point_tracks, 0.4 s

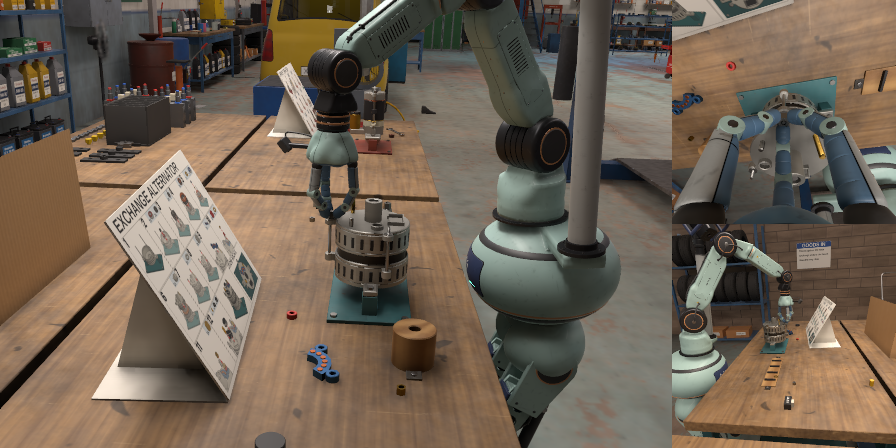R -10 -28 1203, -3 95 32, 68 -22 70, 10, tips 0 -13 146, 11 6 147, -12 5 147. Base. Camera 536, 3 -95 -32
0: (331.5, 144.5, 1.164)
1: (324.0, 209.7, 1.193)
2: (335.0, 206.5, 1.214)
3: (0.000, -0.013, 0.146)
4: (0.011, 0.006, 0.147)
5: (-0.012, 0.005, 0.147)
base: (0.000, 0.000, 0.000)

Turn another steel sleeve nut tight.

0: (331.4, 143.8, 1.164)
1: (322.3, 209.5, 1.190)
2: (336.6, 205.3, 1.217)
3: (0.000, -0.017, 0.146)
4: (0.015, 0.008, 0.147)
5: (-0.016, 0.008, 0.147)
